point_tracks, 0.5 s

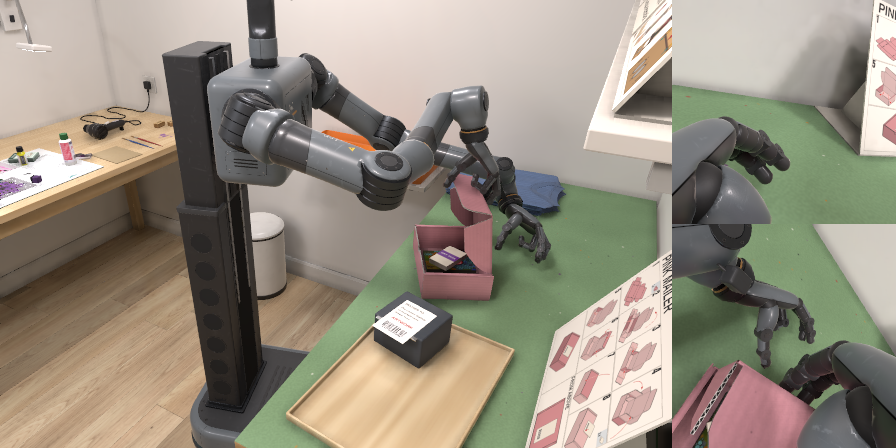R 322 -81 1242, -41 80 44, 90 43 5, 83, tips 17 -3 123, 28 96 125, 6 97 124, -13 40 66. L 473 68 1298, -41 85 -34, -86 -25 44, 83, tips 17 3 123, 28 -96 125, 6 -97 124, -13 -40 67. Base. Camera 741, 1 -87 -49
0: (491.8, 148.2, 1.189)
1: (446.8, 181.2, 1.239)
2: (483.7, 199.2, 1.244)
3: (0.017, -0.003, 0.123)
4: (0.028, 0.096, 0.125)
5: (0.006, 0.097, 0.124)
6: (-0.013, 0.040, 0.066)
10: (531.0, 210.6, 1.338)
11: (497.8, 244.2, 1.321)
12: (538.7, 255.0, 1.275)
13: (0.017, 0.003, 0.123)
14: (0.028, -0.096, 0.125)
15: (0.006, -0.097, 0.124)
16: (-0.013, -0.040, 0.067)
base: (0.000, 0.000, 0.000)

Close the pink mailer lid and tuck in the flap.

0: (489.7, 149.4, 1.190)
1: (445.1, 182.3, 1.241)
2: (481.6, 200.1, 1.246)
3: (0.017, -0.002, 0.124)
5: (0.006, 0.096, 0.124)
10: (531.0, 210.7, 1.338)
11: (497.7, 244.3, 1.320)
12: (538.8, 255.2, 1.275)
14: (0.028, -0.096, 0.124)
